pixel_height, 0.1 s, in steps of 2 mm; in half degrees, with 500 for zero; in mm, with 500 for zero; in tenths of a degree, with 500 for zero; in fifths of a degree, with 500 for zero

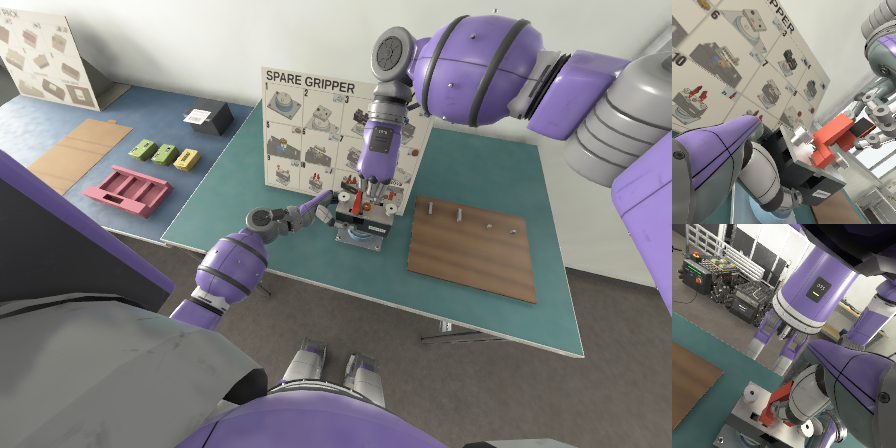R 86 376 280, 3 100 -3, -30 -1 -95, 7, tips 15 30 124, 15 61 126, 7 44 66, -10 42 59. L 48 483 293, 94 19 -29, -29 0 -96, 50, tips 16 -14 124, 22 -79 126, 4 -79 125, -12 -79 121. Base. Head 15 61. Camera 1403, 0 87 48, 100 0 0

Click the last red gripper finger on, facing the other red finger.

R377193513499500500493t500505499i500494499m500501500r500500500 L354214459500500500485t500463490i499521496m499511498r500505500 B500500500
